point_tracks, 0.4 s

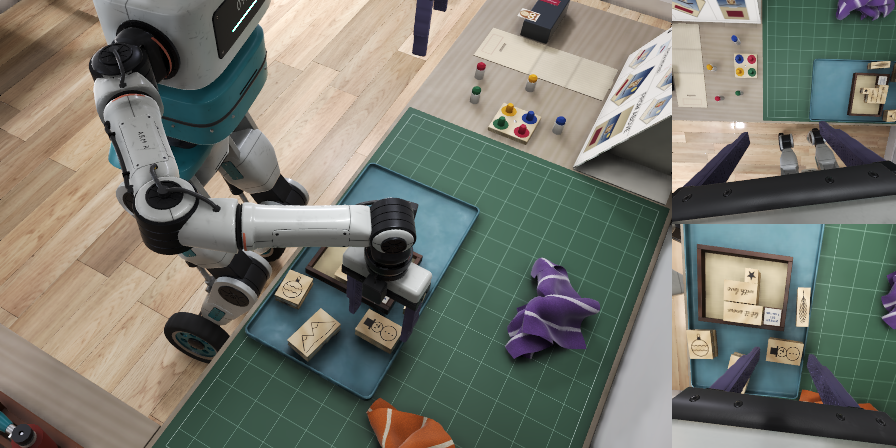R 74 157 1110, -1 60 80, 84 43 -32, 87. L 171 -359 1207, 0 60 80, -35 75 -57, 128. Camera 1865, 0 -60 -80
0: (384.2, 279.0, 1.014)
1: (352.1, 302.3, 1.128)
2: (407.7, 333.1, 1.093)
10: (437.7, -36.1, 1.111)
11: (418.1, 49.1, 1.165)
12: (440.3, 1.6, 1.249)

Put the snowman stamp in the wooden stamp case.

0: (384.0, 282.1, 1.022)
1: (352.5, 305.5, 1.135)
2: (407.8, 335.9, 1.100)
10: (437.6, -36.2, 1.111)
11: (417.9, 49.0, 1.165)
12: (440.1, 1.5, 1.249)
